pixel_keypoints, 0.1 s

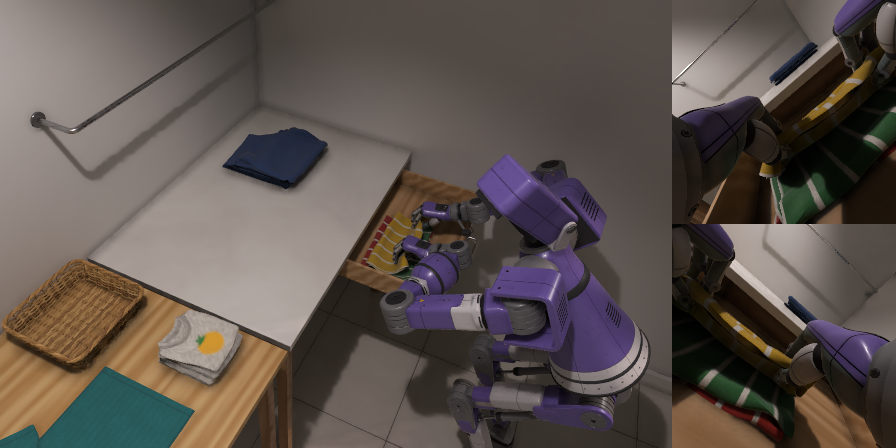R 281 6 1856, -46 49 74, -83 -53 -17, 0, tips 15 39 125, 20 54 127, 4 53 126, -12 47 122. L 210 108 1744, -46 49 74, 71 70 -2, 0, tips 15 -38 125, 22 -51 126, 4 -51 127, -13 -47 122. Base. Camera 2032, 5 -72 -69

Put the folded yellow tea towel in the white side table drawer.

R600475501581504501577500501t504538479i499475488m501487493r500500499 L584523501565552501561545501t504463480i496524488m501515492r500500500 B500500500
